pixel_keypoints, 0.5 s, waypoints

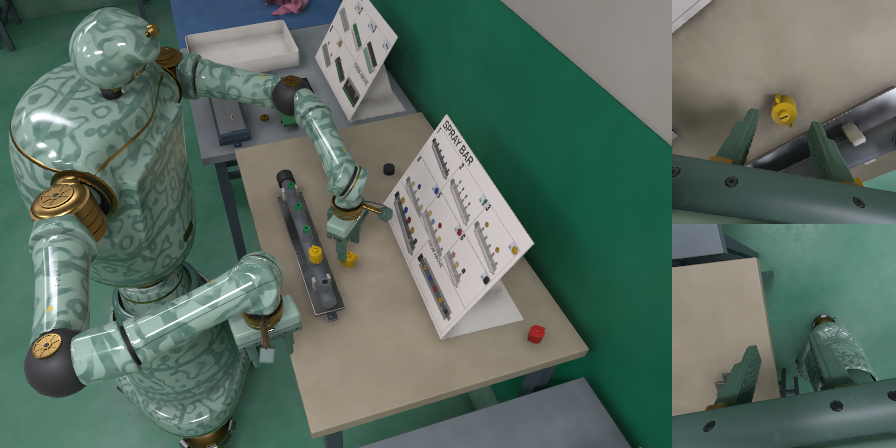R -114 231 984, 4 69 72, -92 31 -25, 52. L 29 53 1284, 3 68 73, -49 64 -59, 52. Base. Camera 1023, -3 -69 -72

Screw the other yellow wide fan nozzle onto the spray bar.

R428634500454680501418703500 L511498525 B500500500
